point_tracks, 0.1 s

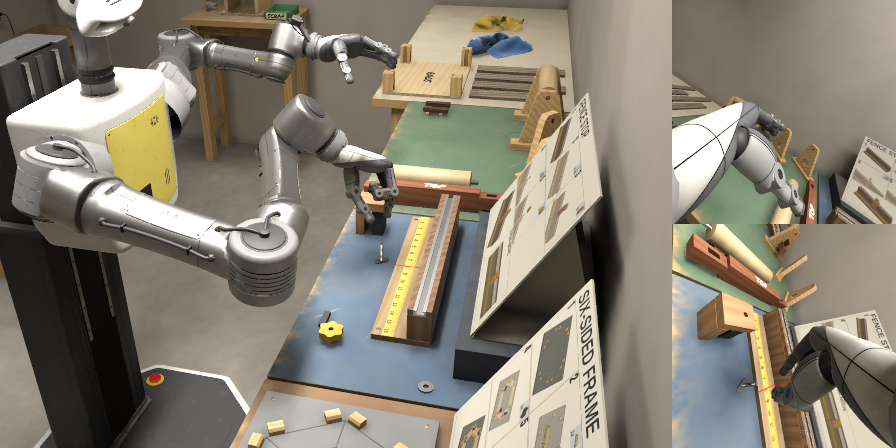R 81 -21 1341, 25 96 12, 89 -28 36, 10, tips 15 32 134, 17 69 136, 7 47 80, -11 44 71. L 82 -367 1634, 55 69 -47, -84 45 -31, 104, tips 9 10 133, 25 -112 135, 6 -113 135, -11 -113 131. Base. Camera 750, -2 -87 -49
0: (361.6, 151.2, 1.327)
1: (370.3, 214.3, 1.336)
2: (384.0, 210.0, 1.347)
3: (0.015, 0.032, 0.134)
4: (0.017, 0.069, 0.136)
5: (0.007, 0.047, 0.080)
6: (-0.011, 0.044, 0.071)
10: (341.8, 36.8, 1.691)
11: (348.0, 75.9, 1.615)
12: (391.6, 56.0, 1.654)
13: (0.009, 0.010, 0.133)
14: (0.025, -0.112, 0.135)
15: (0.006, -0.113, 0.135)
16: (-0.011, -0.113, 0.131)
base: (0.000, 0.000, 0.000)

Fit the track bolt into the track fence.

0: (363.3, 155.6, 1.331)
1: (371.8, 218.5, 1.340)
2: (385.4, 214.2, 1.350)
4: (0.016, 0.069, 0.135)
6: (-0.011, 0.043, 0.071)
10: (341.8, 36.8, 1.691)
11: (348.1, 76.0, 1.615)
12: (391.7, 56.0, 1.654)
